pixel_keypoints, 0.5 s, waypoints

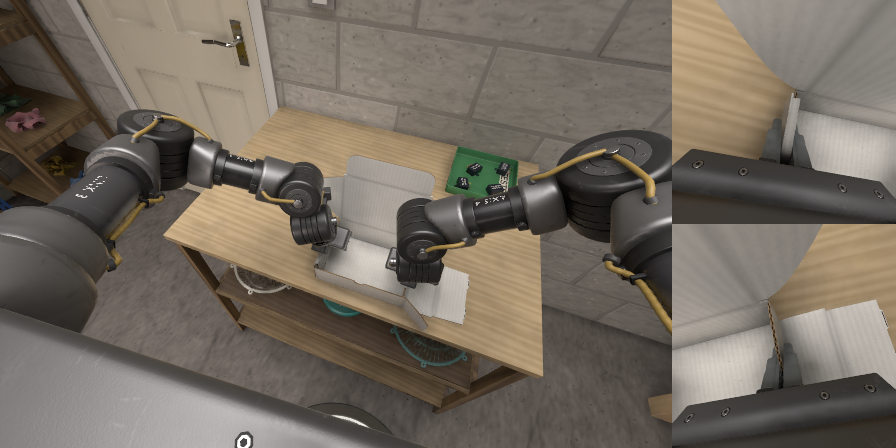R 182 108 732, 18 19 96, 92 30 -24, 2. L -8 39 782, 17 18 97, 93 29 -22, 9. Base. Head 15 52. Camera 665, 0 -61 -79

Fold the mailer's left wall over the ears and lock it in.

R577560507570565505576567507 L484509498498520500491516497 B500500500
